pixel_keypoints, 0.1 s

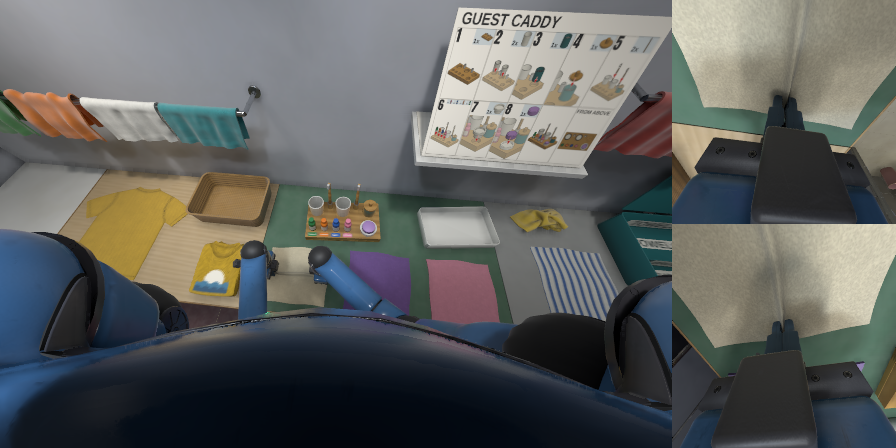R -48 210 890, 0 47 88, 9 -88 47, 4. L -258 193 900, -1 47 88, -10 88 -47, 7. Base. Camera 901, 0 -47 -88

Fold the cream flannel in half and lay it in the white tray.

R485564498487580501487575495 L427556499434577496436563502 B500500500
